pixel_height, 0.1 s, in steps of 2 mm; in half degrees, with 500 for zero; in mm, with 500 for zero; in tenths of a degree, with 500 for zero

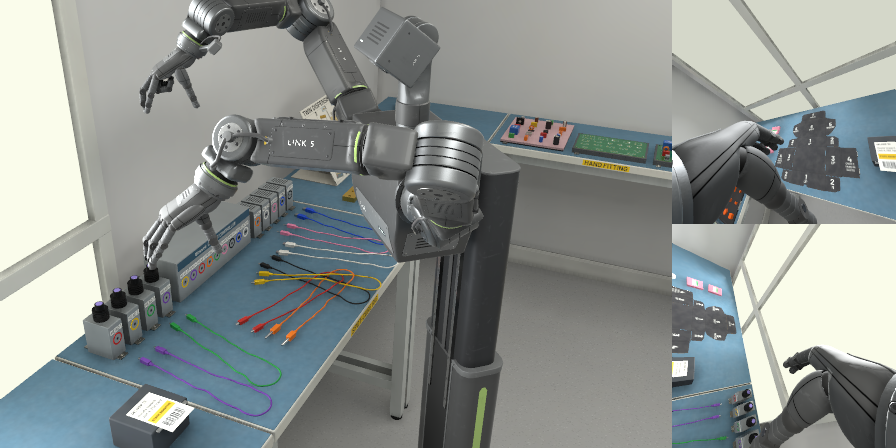R -334 467 1417, 0 100 0, -96 0 -29, 81, tips 13 -11 103, 20 89 104, 5 90 105, -9 34 57, -18 33 51. L -226 548 954, 0 100 0, 96 0 29, 81, tips 13 10 103, 18 -89 104, 3 -90 105, -11 -90 102, -24 -88 86. Base. Camera 1896, 0 46 89, 100 -1 0

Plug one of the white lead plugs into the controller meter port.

R169104713496500501500t500500500i500500500m500500500r500500499l500500499 L184251674500500500500 B500500500
